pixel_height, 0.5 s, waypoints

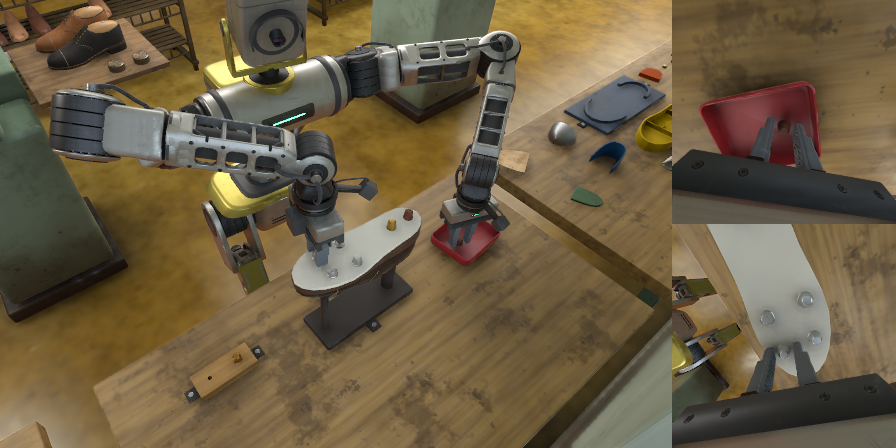R -29 639 511, 0 100 0, 44 0 -90, 26. L 292 838 710, 0 100 0, -95 0 -32, 26. Base. Camera 862, 0 74 67, 100 -1 0

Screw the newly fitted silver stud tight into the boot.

R316250226500379500500 L462227062500507500500
